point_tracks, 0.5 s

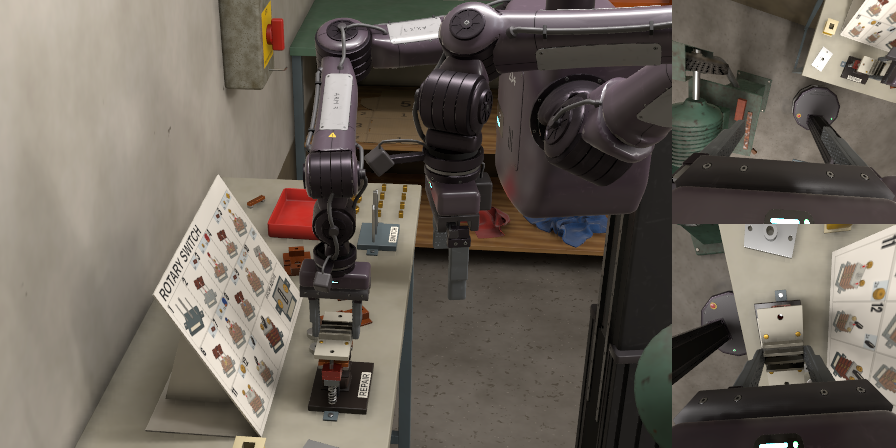R 0 175 1678, 1 88 48, -99 -5 12, 55. L 136 47 1223, 2 88 47, -6 -47 88, 110. Base. Camera 1068, -2 -88 -47
0: (334.1, 266.0, 1.621)
1: (357.8, 329.5, 1.674)
2: (312.7, 326.8, 1.682)
10: (451.1, 172.4, 1.166)
11: (439.9, 236.0, 1.280)
12: (456.5, 290.6, 1.166)
base: (0.000, 0.000, 0.000)

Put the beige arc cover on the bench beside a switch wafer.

0: (351.3, 230.8, 1.711)
1: (371.6, 292.0, 1.764)
2: (332.1, 289.8, 1.773)
10: (451.2, 171.9, 1.166)
11: (440.0, 235.5, 1.281)
12: (456.5, 290.1, 1.166)
